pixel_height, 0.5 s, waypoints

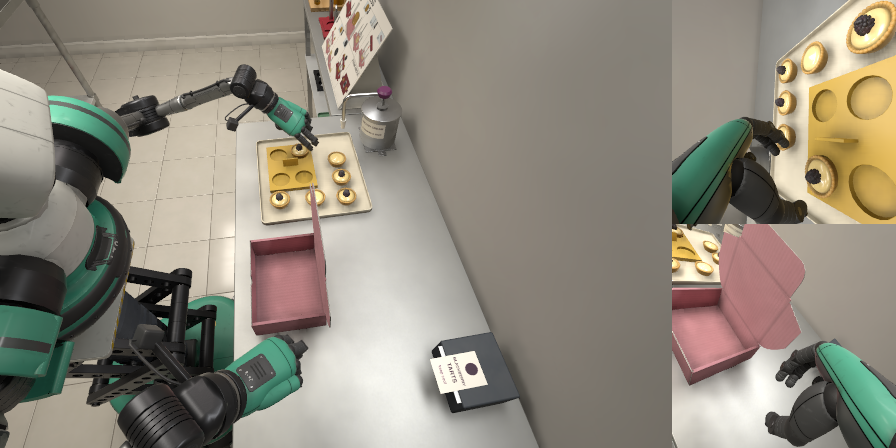R -83 564 118, 0 100 9, 77 -5 63, 38, tips 15 20 124, 24 73 125, 6 74 125, -10 40 66, -22 39 60. L -84 663 761, 26 87 42, -81 -4 59, 66, tips 15 -7 124, 25 -89 125, 6 -87 125, -10 -40 66, -21 -39 59. Base. Camera 740, 2 82 57, 100 -3 0

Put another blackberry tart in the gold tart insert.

R272367176500500500501t500500500r500500500l501500500 L340162071451497529499t500500500i499502500m500500500r500500500l500500500 B500500500
